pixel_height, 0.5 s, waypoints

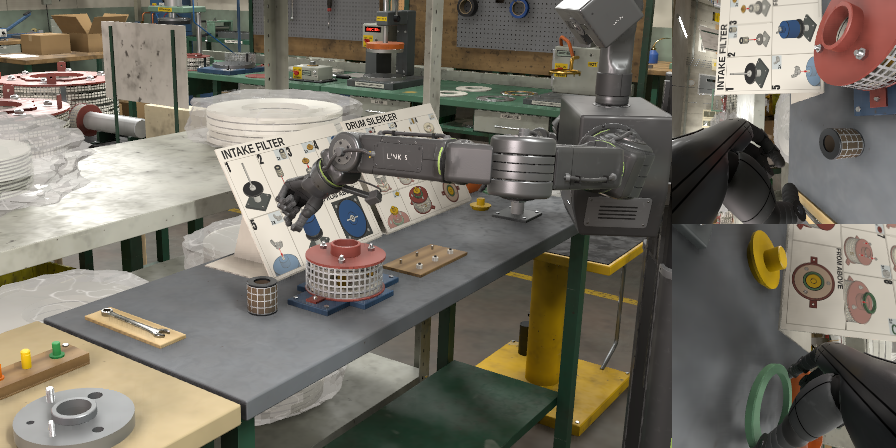R 464 590 2404, -9 81 58, -99 0 -15, 53, tips 13 -6 105, 13 82 106, 6 38 54, -8 35 49, -18 35 44. L -83 432 1453, -55 82 -18, 32 0 -95, 11, tips 15 -23 90, 15 -56 92, 6 -37 62, -8 -34 56, -18 -33 50. Base. Camera 614, 0 28 96, 100 -1 0

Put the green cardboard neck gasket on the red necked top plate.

R480152134499499501486t500510502i501489502m500501499r500501499l500501499 L287228183500500500501t499500500i499499500m500500500r500500499l500500500 B500500500
